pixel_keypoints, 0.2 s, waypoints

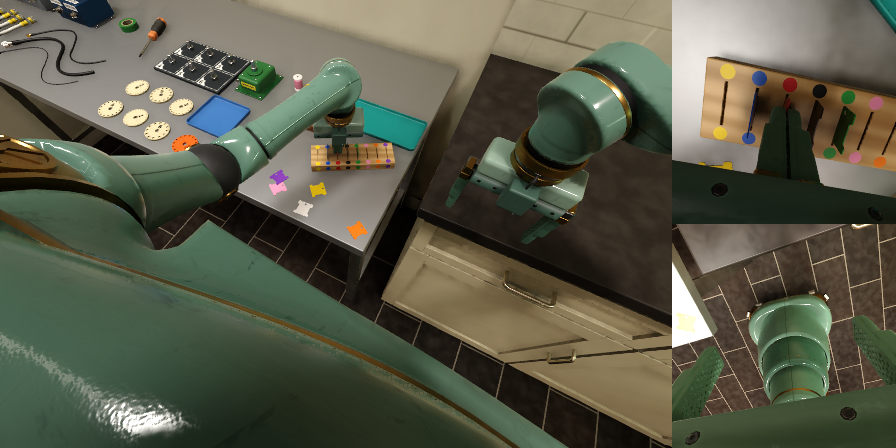R 237 -12 446, 0 48 88, 85 47 -25, 110. L 4 -194 739, -1 33 94, 100 -3 2, 0. Camera 606, 0 -47 -88

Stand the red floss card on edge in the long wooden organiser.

R698411501 L501338501508385501495386501
